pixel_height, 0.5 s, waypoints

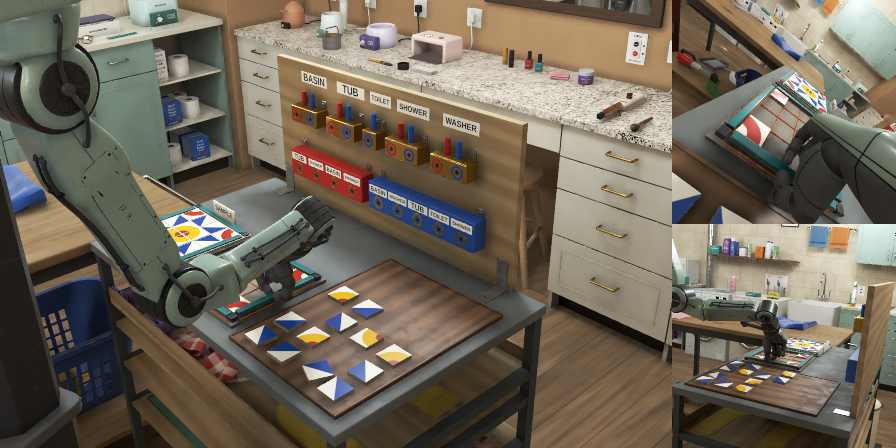R -168 880 1406, -1 100 2, -64 -2 77, 3, tips 23 40 128, 25 70 131, 8 54 76, -13 52 68. Base. Camera 893, -2 45 89, 100 4 0

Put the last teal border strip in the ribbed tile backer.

R274296013500500500497t500501500i500499499m500500500r500500500 B500500500
